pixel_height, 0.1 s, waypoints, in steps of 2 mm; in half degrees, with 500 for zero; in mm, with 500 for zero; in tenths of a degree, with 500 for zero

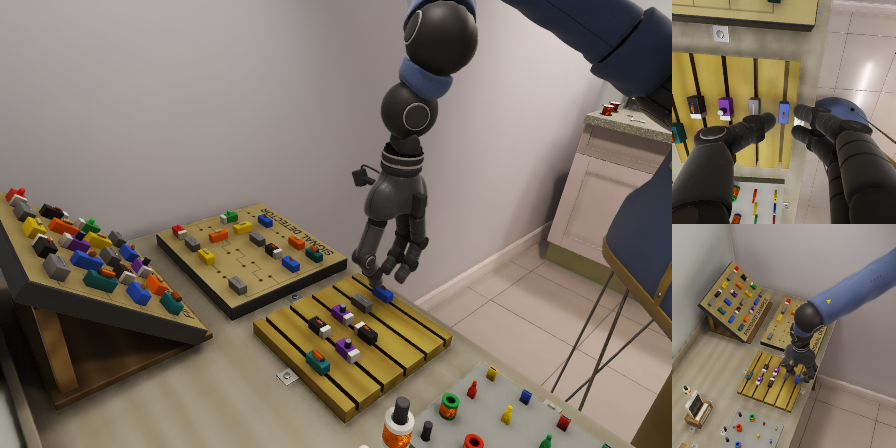R 108 407 606, 0 100 -1, 74 1 67, 21, tips 0 -22 176, 15 21 178, -15 21 178. Base. Camera 1261, 3 47 88, 100 -7 0

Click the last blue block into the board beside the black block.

R383281417500500500499t500500500i500500500m500500500
